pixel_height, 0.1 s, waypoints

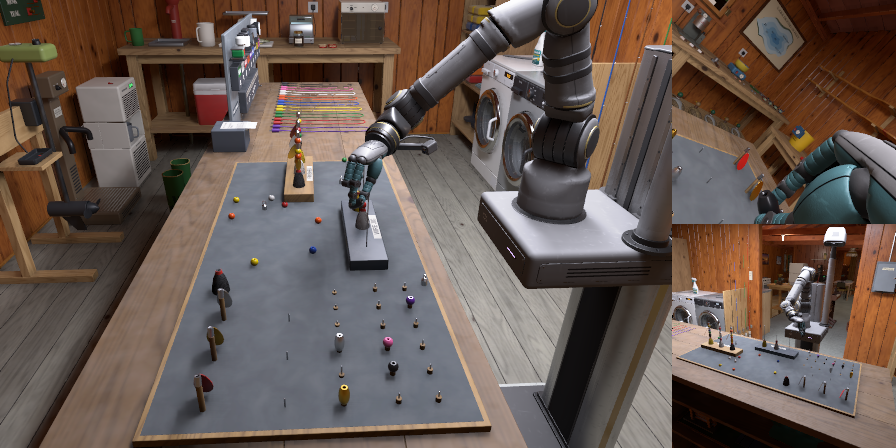R 36 351 759, -23 88 -41, -58 -47 -67, 4, tips 14 27 105, 13 50 106, 6 37 58. Base. Camera 535, 0 46 89, 100 0 0

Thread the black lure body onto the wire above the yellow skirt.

R354179203481518487497t501505499i501495499m500500501 B500500500
